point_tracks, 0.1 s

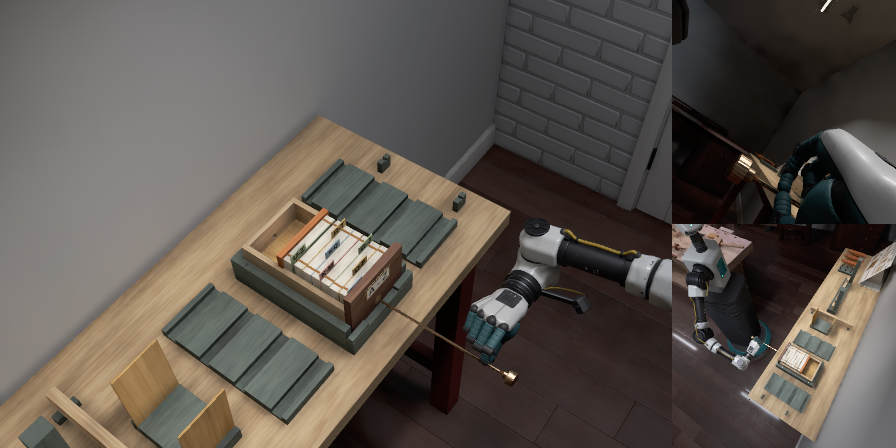R 242 237 1344, -46 89 5, -42 -17 -89, 0, tips 19 38 106, 21 51 108, 6 45 62, -10 43 56, -22 42 51. Base. Camera 2123, -6 -63 -78
0: (512.9, 301.1, 1.339)
1: (481.0, 364.5, 1.353)
2: (478.0, 364.4, 1.336)
3: (0.019, 0.038, 0.106)
4: (0.021, 0.051, 0.108)
5: (0.006, 0.045, 0.062)
6: (-0.010, 0.043, 0.056)
7: (-0.022, 0.042, 0.051)
base: (0.000, 0.000, 0.000)

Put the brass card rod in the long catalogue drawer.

0: (508.2, 298.7, 1.342)
1: (476.5, 361.9, 1.357)
2: (473.4, 361.8, 1.339)
3: (0.021, 0.048, 0.100)
4: (0.021, 0.042, 0.102)
